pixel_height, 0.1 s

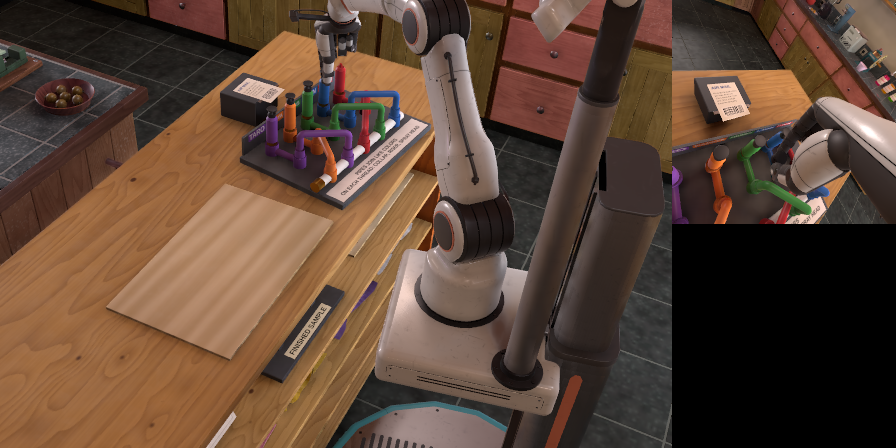R 25 1048 1773, 1 100 -7, -12 7 99, 7, tips 22 47 176, 23 86 178, 10 64 89, -14 61 79, -31 59 72. Base. Camera 1234, 3 65 76, 100 -5 0

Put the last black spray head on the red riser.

R331062190501500500493t501511497i501489497m500500500r500500500l501500501 B500500500
